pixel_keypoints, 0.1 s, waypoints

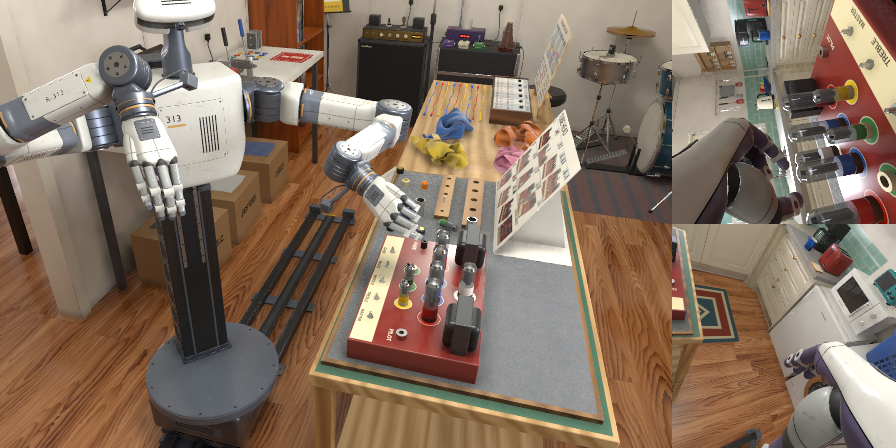R -296 -50 954, -2 86 51, 50 45 -74, 96, tips 15 -12 123, 21 106 124, 4 106 125, -13 107 122, -28 104 102. L 172 16 1164, 81 50 30, -8 -42 90, 15, tips 15 -26 124, 15 -68 125, 7 -43 75, -10 -40 66, -21 -39 60. Base. Camera 788, 2 -86 -51

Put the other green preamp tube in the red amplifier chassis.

R322360501 L547455503582488520590498516t499500500i500500500m500500500r500500500l501500500 B500500500
